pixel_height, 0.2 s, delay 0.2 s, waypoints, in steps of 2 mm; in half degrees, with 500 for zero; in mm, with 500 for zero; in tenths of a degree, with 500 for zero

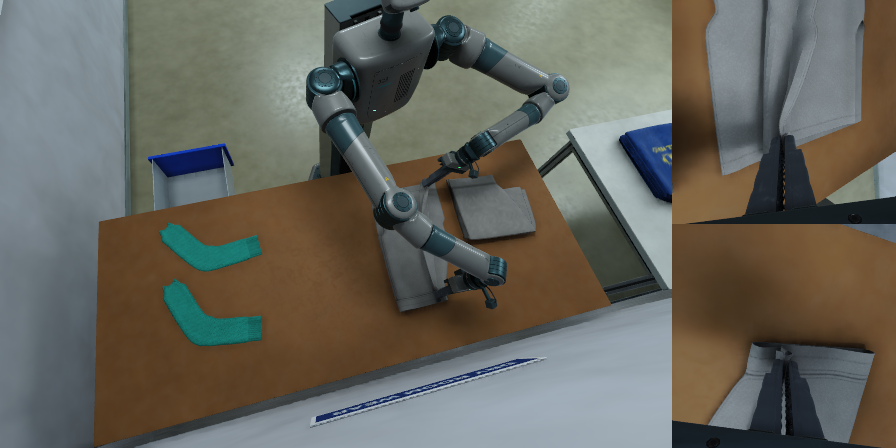R 409 1173 229, -30 95 -7, -92 -31 -22, 5. L 402 1155 666, -52 84 -13, -82 -54 -20, 3. Base. Camera 2034, 3 92 39, 100 -4 0

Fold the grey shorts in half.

R439294425499499503495 L430185425499500505498 B500500500
